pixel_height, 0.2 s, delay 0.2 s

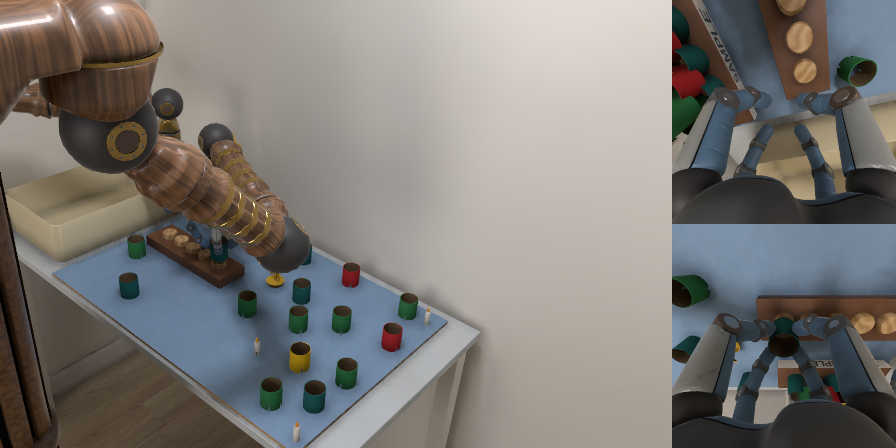R -238 911 1432, 0 100 0, -9 0 100, 41, tips 0 -30 178, 30 0 178, 0 30 178, -30 0 178. L -393 901 1621, 0 100 0, -17 0 -99, 55, tips 0 37 179, 38 0 179, 0 -38 179, -37 0 179. Base. Camera 1021, 3 50 86, 100 -7 0

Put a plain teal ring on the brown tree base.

R218247093500500500485t500502499i496500498m500496498r504499498 L173199120500500500501t500500500i501500501m500499501r500500500 B500500500
